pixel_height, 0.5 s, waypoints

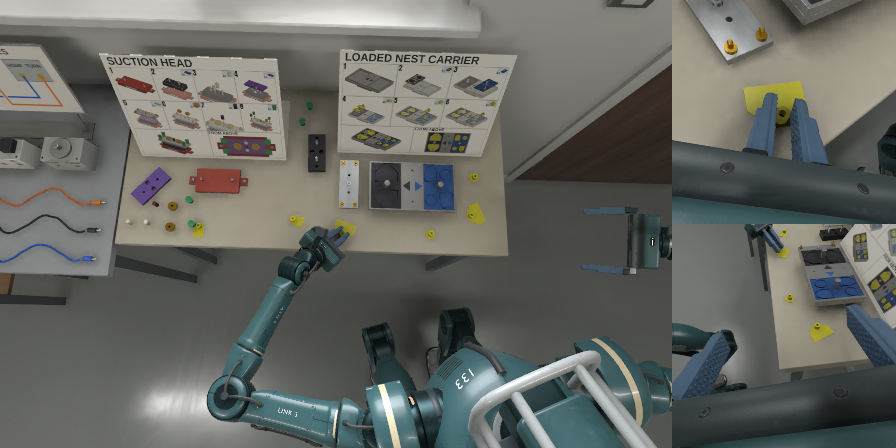R 552 849 152, -89 44 13, 5 -19 98, 110. L 20 1074 209, 56 61 55, 70 1 -71, 14. Base. Camera 1095, 0 98 21, 100 0 0

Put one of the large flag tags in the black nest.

L341231039500500500486 B500500500
